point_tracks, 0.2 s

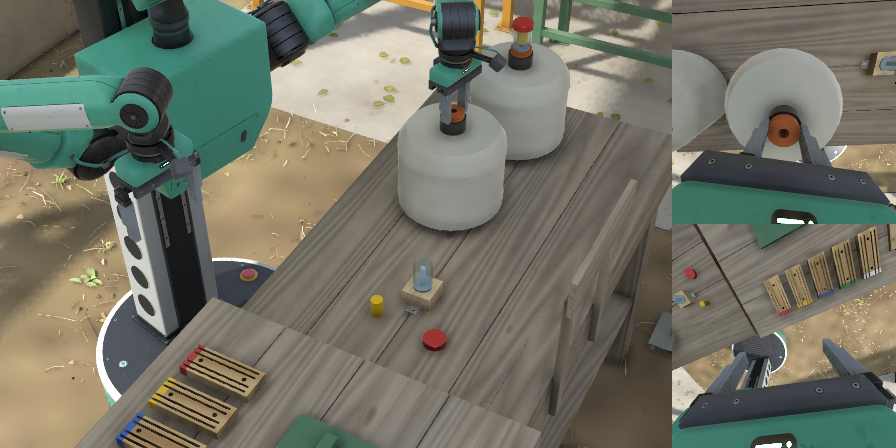R -260 -17 1576, 4 75 66, -69 50 -52, 110. L 239 -228 2092, 5 75 66, -69 50 -53, 43. Camera 1455, -4 -75 -66
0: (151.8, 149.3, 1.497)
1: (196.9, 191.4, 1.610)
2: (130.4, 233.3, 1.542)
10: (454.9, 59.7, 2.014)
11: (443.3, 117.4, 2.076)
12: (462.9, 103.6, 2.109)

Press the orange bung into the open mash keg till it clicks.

0: (151.7, 149.4, 1.497)
1: (196.9, 191.5, 1.610)
2: (130.4, 233.4, 1.543)
10: (455.0, 58.6, 2.013)
11: (440.8, 118.1, 2.071)
12: (465.3, 100.8, 2.112)
